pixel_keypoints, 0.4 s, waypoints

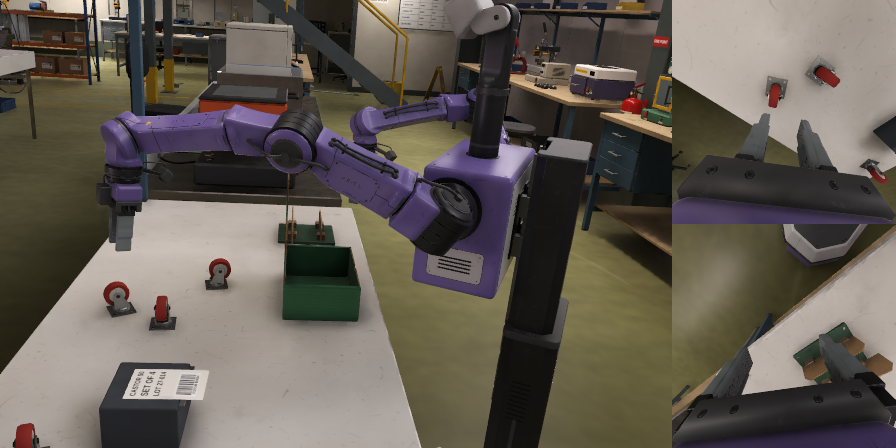R 72 -85 1766, -6 94 33, -41 28 -87, 94. L -427 33 1201, -15 95 27, 54 31 -78, 40. Base. Camera 626, 7 -94 -33

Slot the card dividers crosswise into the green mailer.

R527394498531447498516462498 L288437495289532495281517495 B511500483
